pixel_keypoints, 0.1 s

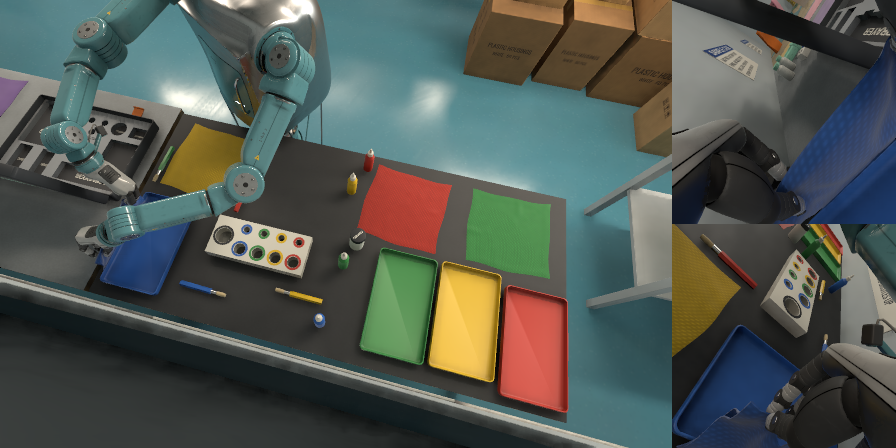R -585 -73 986, -23 44 87, 85 53 -4, 0, tips 17 44 122, 21 54 125, 4 44 124. L -632 76 940, -26 58 77, 96 22 16, 0, tips 15 -38 125, 22 -52 126, 4 -52 126. Base. Camera 1003, 2 -38 -92

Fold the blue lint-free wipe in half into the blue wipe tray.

R287429509299462509305467508t503531482i498474486m502489493 L263508509277545508270542507t502480493i498512495m500507497 B500500500
